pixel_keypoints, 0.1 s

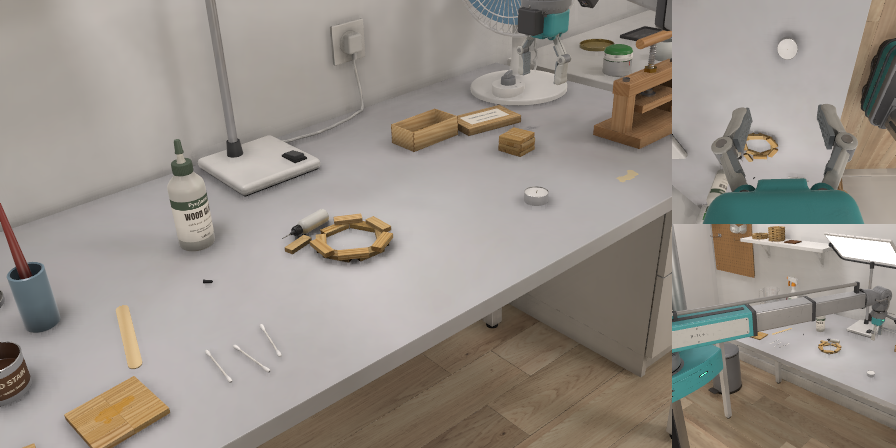R 309 -224 1123, 8 87 49, 59 36 -72, 56. Camera 581, -8 -87 -48

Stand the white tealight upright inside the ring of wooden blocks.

R707184512
